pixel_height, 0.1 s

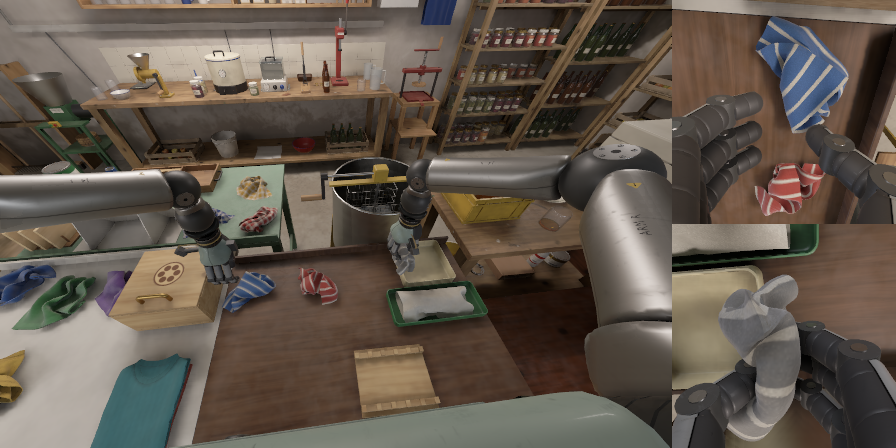R 218 617 453, 3 100 1, -99 3 -11, 2, tips 0 -10 144, 23 1 145, 0 10 147, -23 1 145. L -321 590 362, -1 100 -1, -10 1 99, 32, tips 0 26 145, 23 -24 147, 0 -24 147, -23 -24 146. Base. Camera 785, 0 73 69, 100 0 0

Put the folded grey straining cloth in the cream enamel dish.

R406249165500500498498t500509496i500498499m500492497r500496498 L229270196500500500501t500500500i500500500m500500500r500500500 B500500500
